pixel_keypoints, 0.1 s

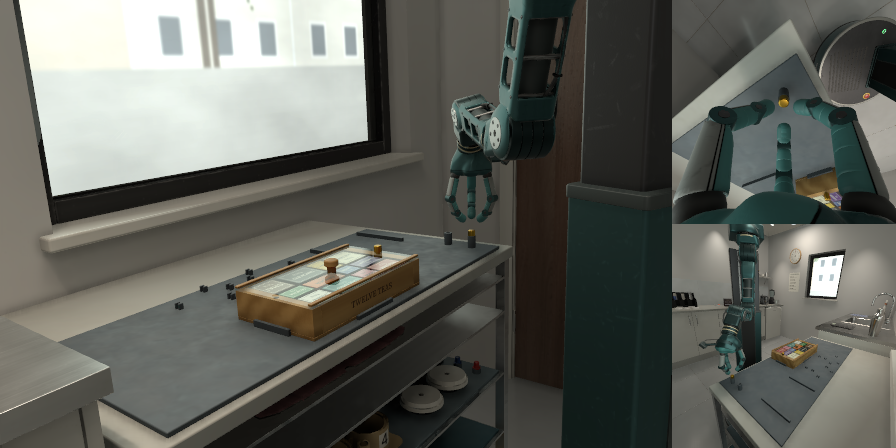R 306 -21 1328, 6 97 22, -23 23 -95, 27, tips 0 -22 153, 19 11 153, -19 11 152. Base. Camera 381, -6 -97 -22

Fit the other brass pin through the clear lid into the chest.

R633413503633487505633496500t500500500i500499500m500500500 B500500500
